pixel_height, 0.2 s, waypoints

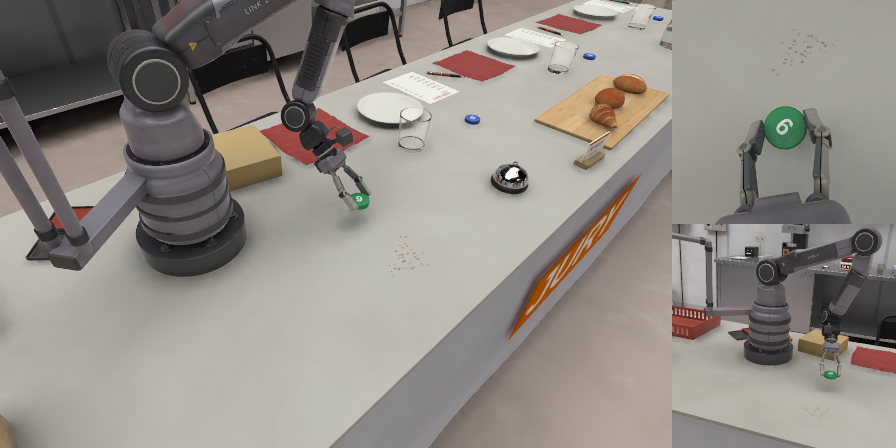R 53 526 677, 59 72 -37, -51 -1 -86, 42. Camera 590, 1 66 75, 100 -1 0

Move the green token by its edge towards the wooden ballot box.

R362211069500518499490
